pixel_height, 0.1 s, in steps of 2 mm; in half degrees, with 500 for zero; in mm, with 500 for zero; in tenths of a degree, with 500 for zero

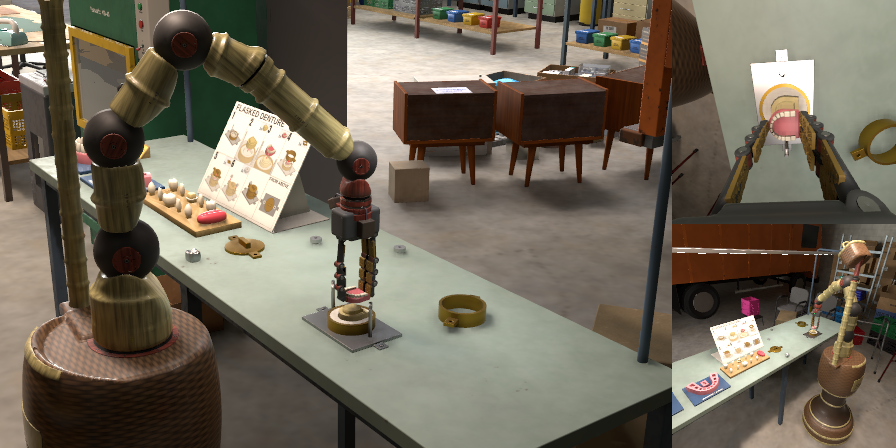R 39 827 1849, -1 100 0, 83 1 56, 49. Base. Camera 1786, 0 35 94, 100 0 0

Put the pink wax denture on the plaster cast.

R353289477500500499497 B500500500
